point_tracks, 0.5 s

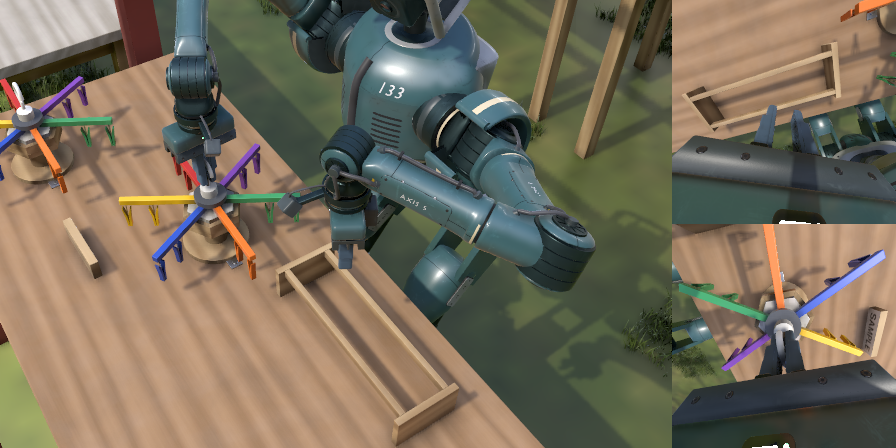R -225 -84 1362, -1 68 73, -80 44 -41, 6. L 13 46 1208, -1 67 74, -6 -74 67, 22. Base. Camera 1892, 1 -68 -74
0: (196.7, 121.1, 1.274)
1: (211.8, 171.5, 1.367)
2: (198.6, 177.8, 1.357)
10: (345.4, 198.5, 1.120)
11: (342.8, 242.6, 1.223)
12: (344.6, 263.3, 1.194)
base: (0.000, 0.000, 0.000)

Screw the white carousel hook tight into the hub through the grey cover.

0: (195.9, 122.1, 1.274)
1: (219.0, 168.5, 1.374)
2: (191.3, 181.9, 1.352)
10: (345.4, 198.6, 1.120)
11: (342.8, 242.6, 1.222)
12: (344.6, 263.4, 1.194)
